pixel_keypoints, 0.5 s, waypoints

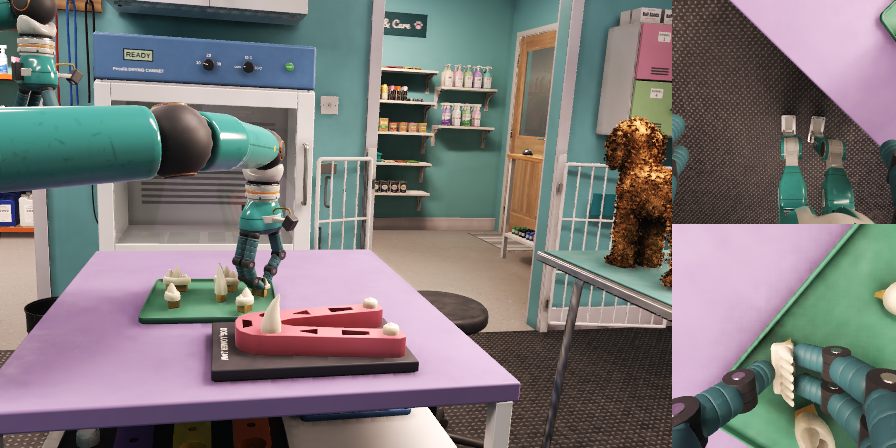R -136 100 1056, -4 98 19, -61 12 -79, 11, tips 0 -15 145, 12 14 146, -12 14 146. L -538 -155 1063, -4 98 18, 78 15 -60, 126, tips 0 75 145, 12 -74 147, -12 -74 147. Camera 332, 4 -98 -18

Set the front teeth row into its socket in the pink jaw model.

R424445434427548430418550440t500511496i500492497m500491496 L203271500
